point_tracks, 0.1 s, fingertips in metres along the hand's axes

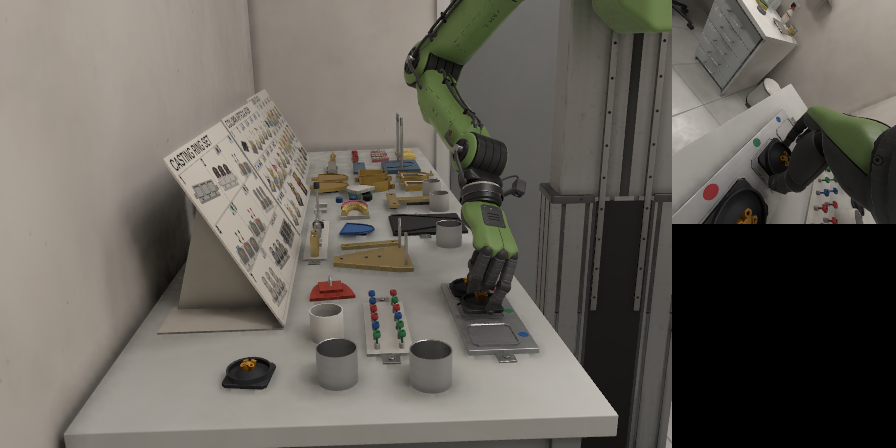R 220 109 908, -22 95 23, 19 27 -94, 32, tips 15 14 125, 15 77 125, 6 45 63, -10 43 56. Base. Camera 406, -4 -96 -28
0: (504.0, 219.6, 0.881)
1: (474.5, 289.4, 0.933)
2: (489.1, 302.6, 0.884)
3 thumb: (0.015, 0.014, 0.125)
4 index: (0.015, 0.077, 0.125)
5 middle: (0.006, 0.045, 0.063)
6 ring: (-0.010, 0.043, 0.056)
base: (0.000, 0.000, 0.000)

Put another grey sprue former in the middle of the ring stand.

0: (502.5, 221.9, 0.884)
1: (475.5, 293.2, 0.929)
2: (485.8, 302.6, 0.894)
3 thumb: (0.016, 0.023, 0.124)
4 index: (0.016, 0.069, 0.124)
